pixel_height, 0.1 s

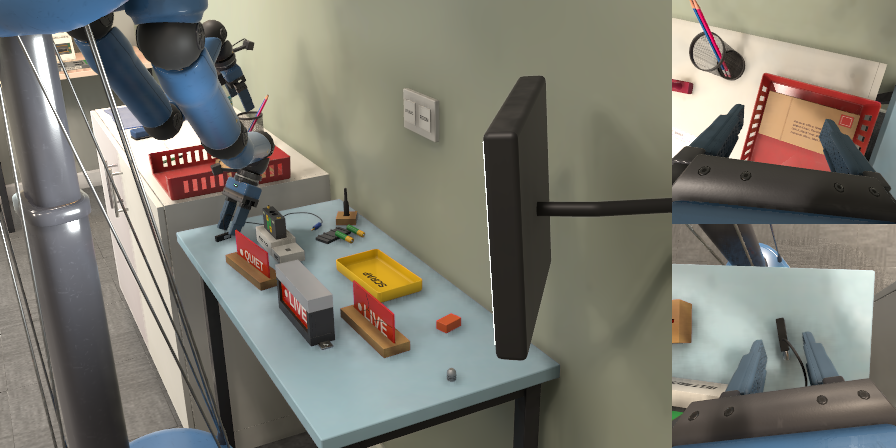R -312 798 1933, -39 87 -31, -62 0 78, 46. L -302 564 2334, 22 90 37, 49 22 -84, 94. Base. Camera 824, -2 38 92, 100 5 0

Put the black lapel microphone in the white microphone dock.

R228229020 L240098260 B500500500
